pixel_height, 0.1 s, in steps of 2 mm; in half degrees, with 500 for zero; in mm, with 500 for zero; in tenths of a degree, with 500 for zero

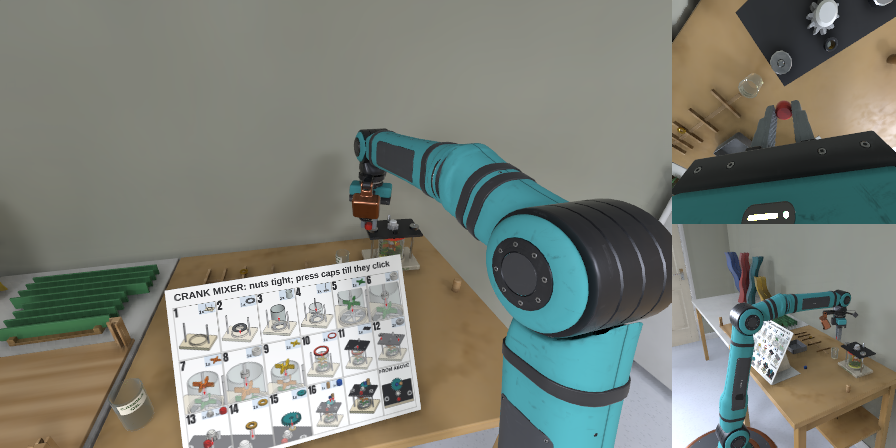R 93 408 775, -1 100 0, 97 1 -23, 22. Base. Camera 1393, 0 47 88, 100 1 0

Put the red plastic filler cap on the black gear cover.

R389217494500496499478 B500500500
